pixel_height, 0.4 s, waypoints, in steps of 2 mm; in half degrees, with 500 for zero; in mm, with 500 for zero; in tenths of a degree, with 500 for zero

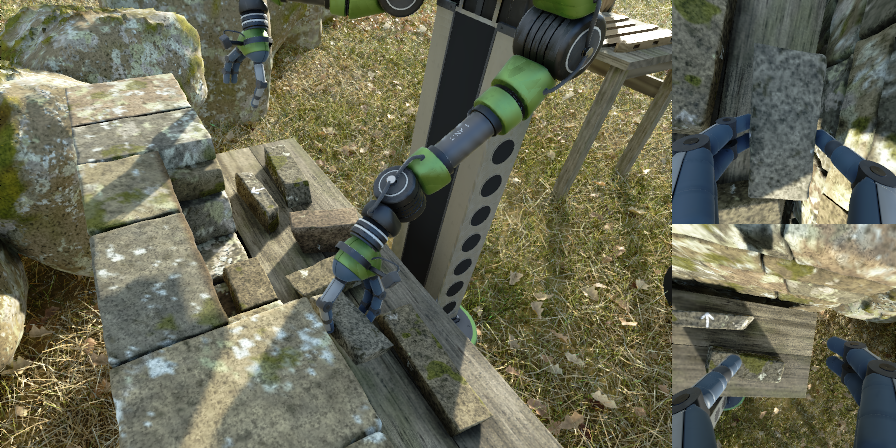R -208 460 1030, -31 95 -2, -64 -19 74, 94, tips 0 -56 145, 12 55 147, -12 54 147. L 53 617 462, -9 94 -34, -80 -28 -54, 63, tips 0 40 145, 12 -40 147, -12 -40 147. Base. Camera 1389, 3 65 76, 100 -5 0

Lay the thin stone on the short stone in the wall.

R242088464500500500499i500500500m500501500 L296253428511499486485t500470492i500526495m500526495 B500500500
